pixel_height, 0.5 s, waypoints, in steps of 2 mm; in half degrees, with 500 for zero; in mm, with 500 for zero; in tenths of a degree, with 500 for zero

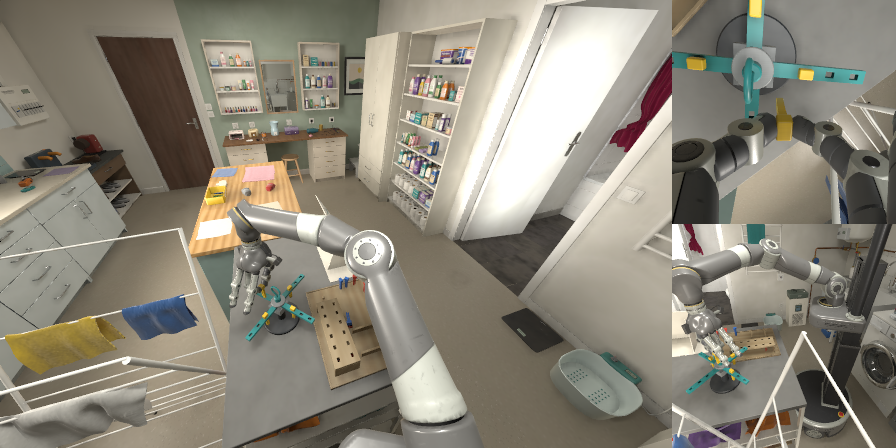R -267 643 523, -1 100 -9, -42 -9 -90, 7, tips 0 -16 174, 30 103 174, 0 14 178, -30 102 174. Base. Camera 1738, 0 58 81, 100 0 0

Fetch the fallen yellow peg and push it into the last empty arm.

R259278534502503500493t500527485i500505497m500456472r500500500 B500500500
